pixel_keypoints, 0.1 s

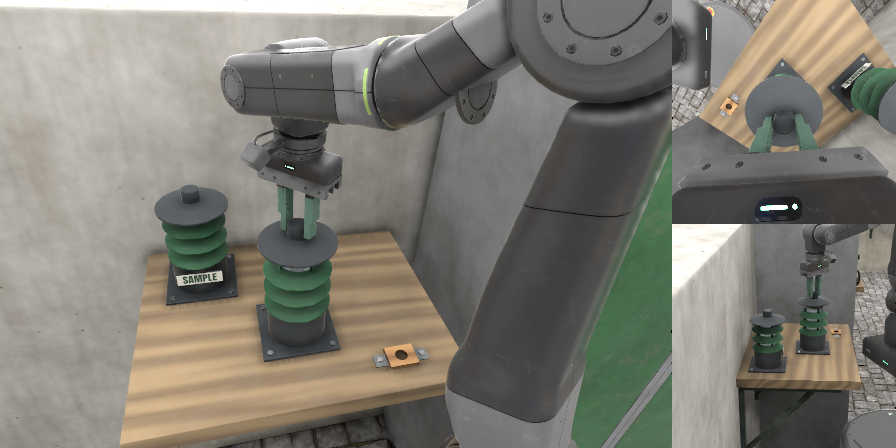R -57 2 658, -6 82 56, -87 -32 37, 30. Camera 596, 6 -82 -56

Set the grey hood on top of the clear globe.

R463394504467507512456500495
